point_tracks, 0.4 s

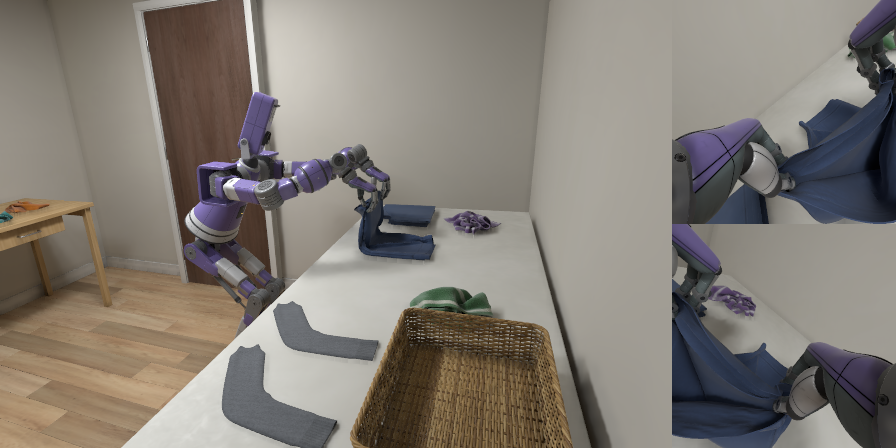R 132 -62 1634, 12 95 28, 97 -6 -23, 0, tips 16 36 125, 21 51 126, 6 50 126, -13 47 122. L 201 -120 1812, 11 96 27, -88 -3 48, 0, tips 15 -35 125, 21 -50 126, 5 -50 126, -13 -47 122. Base. Camera 1393, -5 -95 -30
0: (365.0, 178.1, 1.600)
1: (365.5, 207.7, 1.636)
2: (370.5, 207.4, 1.631)
3: (0.016, 0.036, 0.125)
4: (0.021, 0.051, 0.126)
5: (0.006, 0.050, 0.126)
6: (-0.013, 0.047, 0.122)
10: (378.0, 169.2, 1.780)
11: (378.2, 196.0, 1.817)
12: (382.4, 196.0, 1.808)
13: (0.015, -0.035, 0.125)
14: (0.021, -0.050, 0.126)
15: (0.005, -0.050, 0.126)
16: (-0.013, -0.047, 0.122)
base: (0.000, 0.000, 0.000)

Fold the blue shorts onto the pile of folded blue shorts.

0: (358.7, 178.2, 1.610)
1: (359.2, 207.6, 1.646)
2: (364.1, 207.3, 1.641)
3: (0.021, 0.079, 0.102)
4: (0.018, 0.025, 0.112)
5: (0.005, 0.037, 0.118)
6: (-0.013, 0.048, 0.122)
10: (372.2, 168.9, 1.790)
11: (372.4, 195.6, 1.827)
12: (376.5, 195.6, 1.817)
13: (0.021, -0.077, 0.102)
14: (0.018, -0.024, 0.112)
15: (0.005, -0.036, 0.118)
base: (0.024, 0.000, 0.000)
